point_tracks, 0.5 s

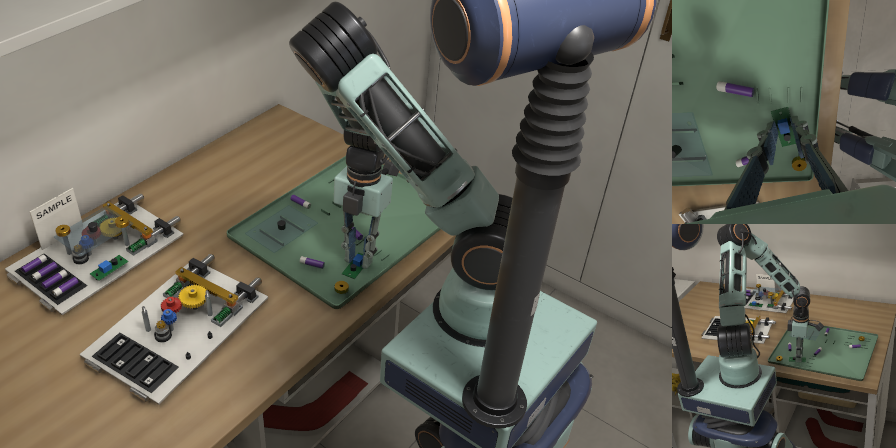R 46 60 1547, -3 81 59, 88 31 -37, 26. Base. Camera 1068, 0 -77 -64
0: (361.1, 203.4, 1.476)
1: (347.8, 249.4, 1.556)
2: (368.2, 256.8, 1.539)
base: (0.000, 0.000, 0.000)

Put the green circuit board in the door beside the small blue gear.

0: (361.6, 203.3, 1.477)
1: (352.2, 250.6, 1.553)
2: (364.6, 255.2, 1.542)
